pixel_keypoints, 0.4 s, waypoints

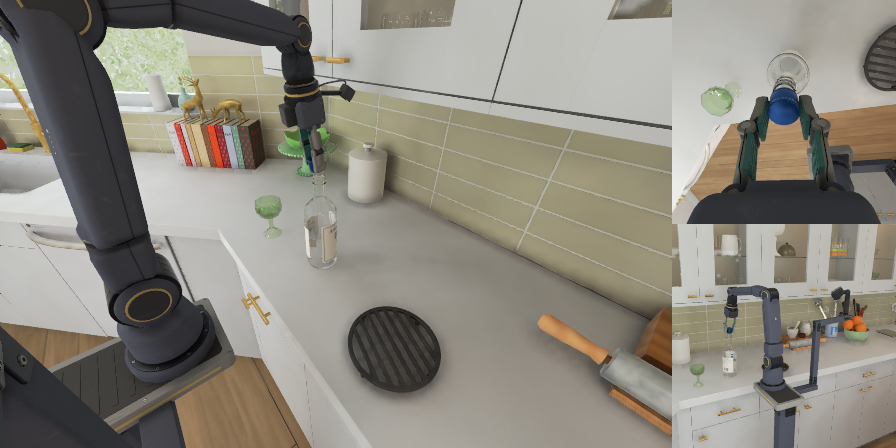R -47 -138 594, 11 74 66, 49 54 -69, 33. Camera 512, 0 -83 -56

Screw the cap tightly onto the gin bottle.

R463330493475407484479412523
